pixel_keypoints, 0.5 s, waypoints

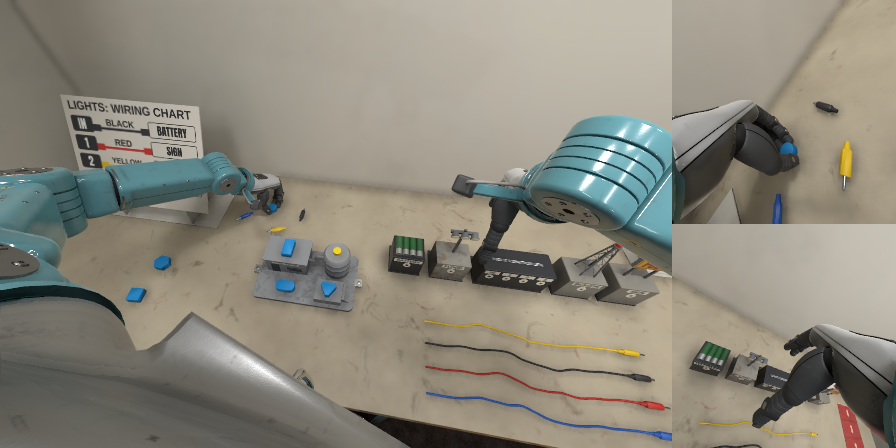R 241 5 437, 0 62 78, 48 -69 55, 96, tips 15 -12 123, 21 106 124, 4 106 125. L -177 -48 796, 1 62 78, -49 68 -54, 17, tips 15 -31 124, 21 -62 126, 4 -64 125. Base. Head 29 52. Camera 608, 0 -62 -78

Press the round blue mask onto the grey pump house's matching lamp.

R696413500 L427421491433473497438466487t502487496i499510497m500505498 B500500500
